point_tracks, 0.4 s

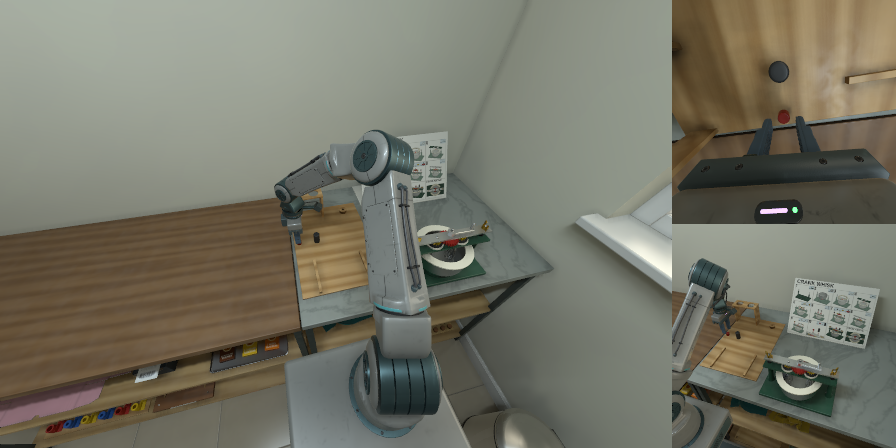R -146 48 854, 0 70 72, 18 71 -69, 33. Base. Head -14 46. Camera 695, 0 -70 -72
0: (292.5, 212.5, 0.768)
1: (296.4, 230.4, 0.872)
2: (297.2, 240.8, 0.836)
base: (0.000, 0.000, 0.000)
head: (-0.248, 0.799)

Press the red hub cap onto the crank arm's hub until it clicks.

0: (292.9, 213.5, 0.771)
1: (296.7, 231.2, 0.875)
2: (297.5, 241.6, 0.839)
